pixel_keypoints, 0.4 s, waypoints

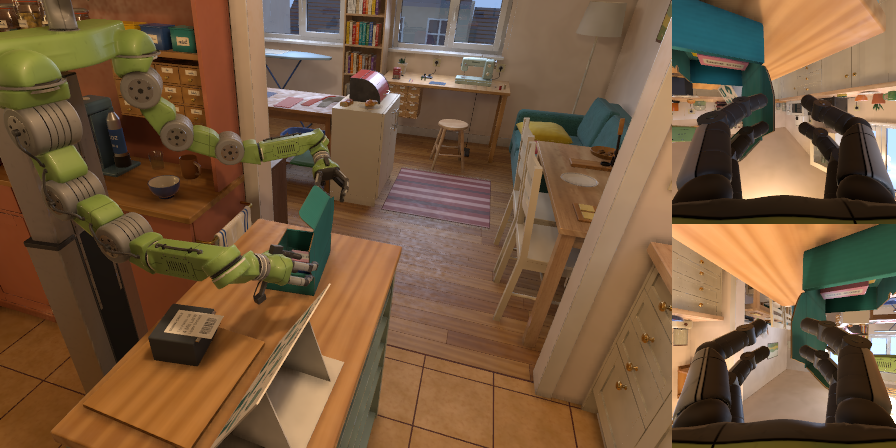R -84 110 1079, 56 9 82, -77 -30 56, 37, tips 18 -27 146, 18 26 146, -18 27 147, -18 -26 147. L -5 -90 1416, 27 83 -49, 96 -16 25, 37, tips 19 26 147, 18 -26 147, -18 -27 146, -18 27 147. Base. Camera 808, 3 -86 -51

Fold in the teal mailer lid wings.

R433563498474568500459557496t500499500i500501500m500500500r500500500 L488417499504457500490460502t500500500i500501499m500500499r500500500 B500500500
